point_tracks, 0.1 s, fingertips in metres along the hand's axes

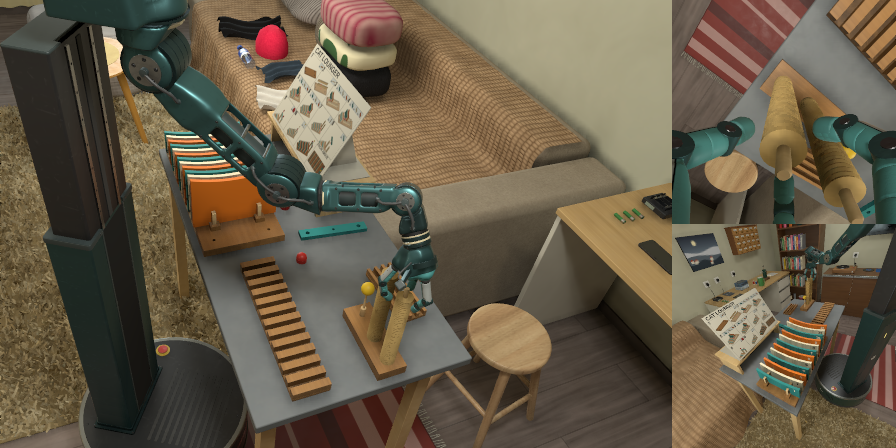R 157 163 1329, -12 74 66, -54 -61 58, 55, tips 0 -36 152, 31 18 152, -31 18 152. Base. Camera 2014, 11 -74 -66
0: (415.4, 257.7, 1.250)
1: (414.6, 306.2, 1.307)
2: (394.3, 283.6, 1.351)
3 thumb: (0.000, -0.036, 0.152)
4 index: (0.031, 0.018, 0.152)
5 middle: (-0.031, 0.018, 0.152)
base: (0.000, 0.000, 0.000)

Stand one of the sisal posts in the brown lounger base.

0: (412.9, 265.8, 1.266)
1: (412.4, 313.4, 1.323)
2: (392.4, 290.8, 1.367)
